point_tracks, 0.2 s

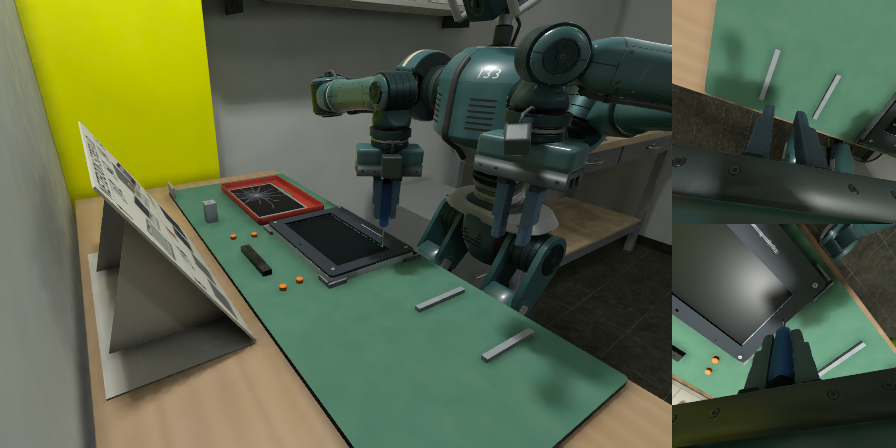R 89 -24 711, -1 91 42, 100 0 2, 17. L 227 9 501, -2 91 41, -65 -32 68, 22. Base. Camera 392, 2 -91 -41
0: (388.3, 145.3, 0.661)
1: (373.5, 210.1, 0.710)
2: (393.8, 210.2, 0.711)
10: (531.2, 137.3, 0.451)
11: (495.2, 225.0, 0.515)
12: (526.3, 235.8, 0.486)
base: (0.000, 0.000, 0.000)

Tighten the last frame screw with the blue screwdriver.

0: (363.8, 148.1, 0.635)
1: (355.1, 215.7, 0.682)
2: (366.3, 215.0, 0.686)
10: (531.2, 137.4, 0.451)
11: (495.2, 225.1, 0.515)
12: (526.3, 235.9, 0.486)
